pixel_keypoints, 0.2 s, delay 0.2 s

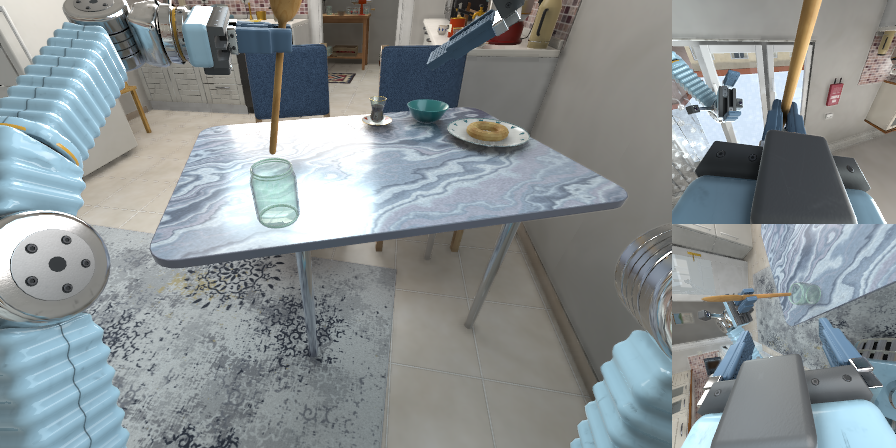R 85 -226 334, -64 17 75, 68 58 45, 94. L -75 -263 435, 98 -7 16, -16 -73 66, 10. Camera 390, -1 -79 -61

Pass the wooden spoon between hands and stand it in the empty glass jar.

R700094501 L363245541448247535449255551
